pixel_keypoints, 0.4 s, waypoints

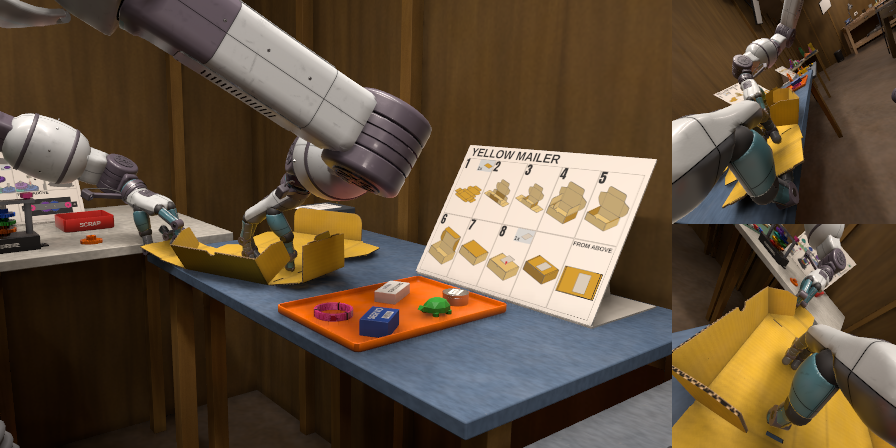R -142 76 1415, 7 95 32, -83 -12 54, 80, tips 21 6 153, 29 106 154, 6 107 154. L -389 63 1515, 32 95 -3, -77 28 58, 29, tips 24 -24 133, 25 -92 135, 9 -54 93. Base. Camera 362, 0 -98 -19

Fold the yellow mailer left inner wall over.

R429484502452567503418558500t501502500i501501500m500500500 L340463508340537518352538521t500500500i500500500m500500500 B500500500
